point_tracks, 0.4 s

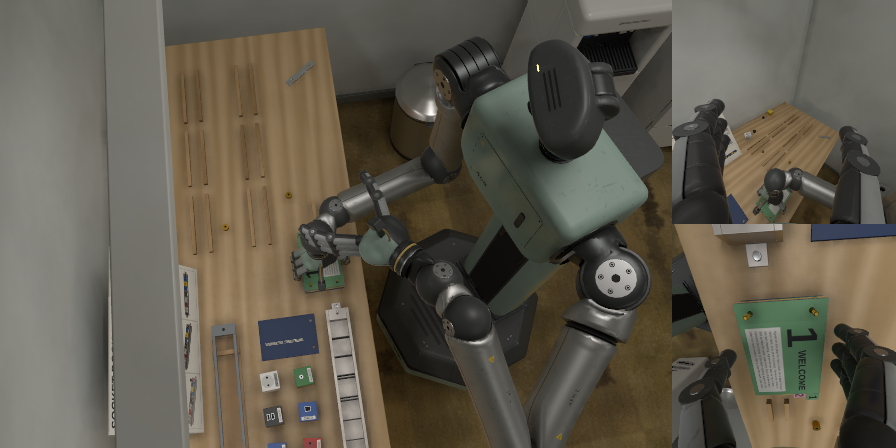R -39 107 1772, 2 33 94, -99 16 -4, 112, tips 0 -66 145, 23 64 147, 0 64 147, -23 64 146. L 5 -30 1215, -71 -55 45, 68 -71 20, 126, tips 0 76 145, 23 -74 147, 0 -74 147, -23 -74 147. Base. Camera 1758, -1 -33 -94
0: (318.0, 250.8, 1.659)
1: (345.0, 260.0, 1.774)
2: (294.8, 268.3, 1.769)
3: (0.000, -0.066, 0.145)
4: (0.023, 0.064, 0.147)
5: (0.000, 0.064, 0.147)
6: (-0.023, 0.064, 0.146)
10: (387.3, 243.8, 1.161)
11: (364.9, 177.9, 1.230)
12: (309.7, 235.3, 1.201)
13: (0.000, 0.076, 0.145)
14: (0.023, -0.074, 0.147)
15: (0.000, -0.074, 0.147)
16: (-0.023, -0.074, 0.147)
base: (0.000, 0.000, 0.000)

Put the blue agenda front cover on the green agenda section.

0: (318.1, 257.2, 1.619)
1: (334.1, 265.4, 1.747)
2: (290.7, 287.5, 1.703)
3: (0.000, -0.064, 0.145)
4: (0.023, 0.062, 0.147)
5: (0.000, 0.062, 0.147)
6: (-0.023, 0.061, 0.147)
10: (387.5, 244.0, 1.161)
11: (365.1, 178.1, 1.230)
12: (309.9, 235.5, 1.200)
